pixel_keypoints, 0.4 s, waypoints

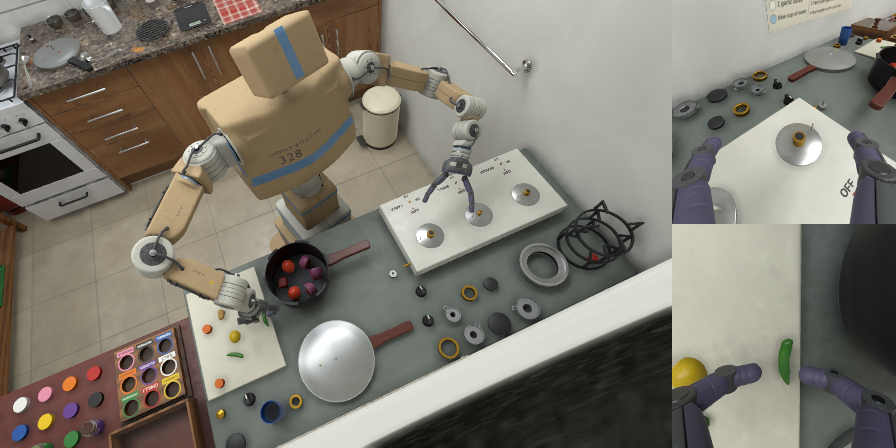R -243 313 1148, 8 46 89, 94 -32 8, 34, tips 0 -29 131, 0 21 131. L 366 -67 1117, -21 97 11, -95 -23 21, 126, tips 0 75 146, 0 -74 147. Base. Camera 1970, -8 -46 -88

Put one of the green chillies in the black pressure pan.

R419627519422643517435636516t500507499i500496499 L620413500588461500634475500i500500500 B500500500
